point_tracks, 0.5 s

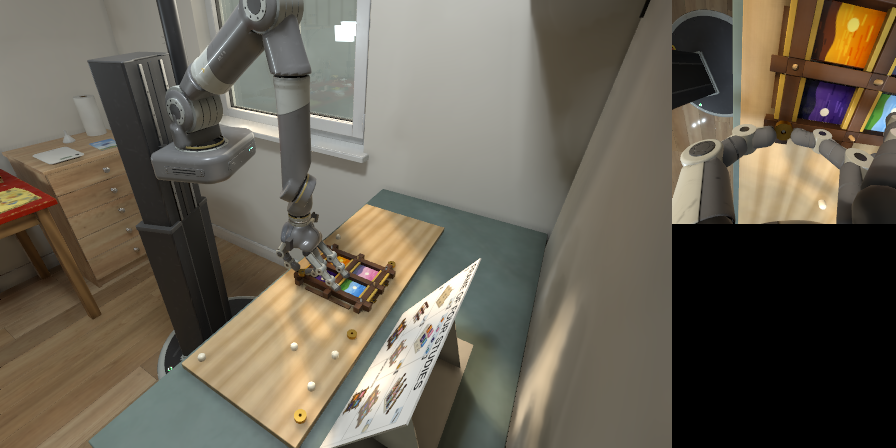R -99 141 1021, -1 84 54, 90 24 -36, 17, tips 0 -22 158, 30 126 155, 0 19 161, -30 126 156. Base. Camera 729, 1 -84 -54
0: (299.8, 237.3, 0.956)
1: (296.3, 268.5, 1.027)
2: (307.2, 272.1, 1.014)
3: (0.000, -0.022, 0.158)
4: (0.030, 0.126, 0.155)
5: (0.000, 0.019, 0.161)
6: (-0.030, 0.126, 0.156)
base: (0.000, 0.000, 0.000)

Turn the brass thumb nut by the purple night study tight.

0: (299.9, 237.3, 0.959)
1: (302.0, 267.9, 1.033)
2: (301.7, 272.7, 1.014)
3: (0.000, -0.014, 0.154)
5: (0.000, 0.005, 0.154)
